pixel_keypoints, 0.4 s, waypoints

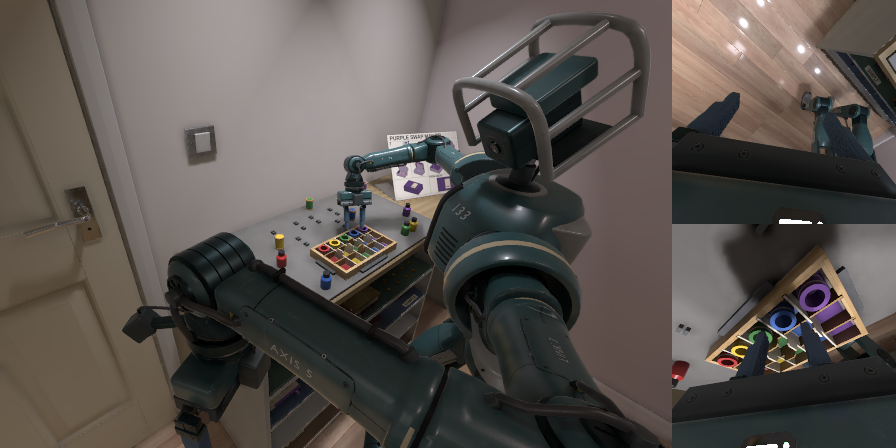R 65 5 1125, 2 98 22, 96 -8 27, 43. L -126 223 398, -8 86 51, 28 -47 84, 110. Base. Camera 650, 8 -86 -51

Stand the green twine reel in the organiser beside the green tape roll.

R498432542487479565504474577 L388671500 B500500500
